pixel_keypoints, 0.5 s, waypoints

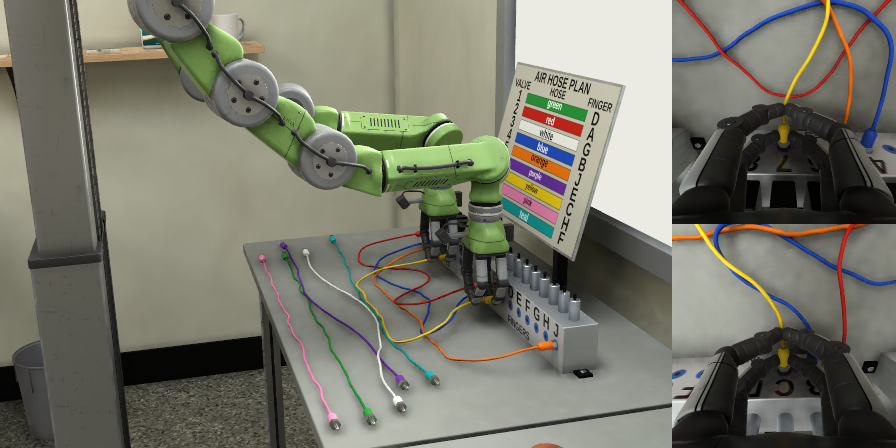R 269 133 1592, 2 96 28, -21 -27 94, 0, tips 19 -6 144, 18 4 143, -18 11 145, -18 -12 145. L 215 66 1832, 3 96 27, -21 -26 94, 0, tips 19 6 145, 18 -6 145, -18 -11 146, -18 12 146. Base. Camera 1429, -4 -96 -28

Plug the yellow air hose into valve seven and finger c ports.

R655509501656606501652600501t500516492i500477486m500470483r500530483 L608460502607539502610543502t500482490i500525484m500531483r500469483 B500500500
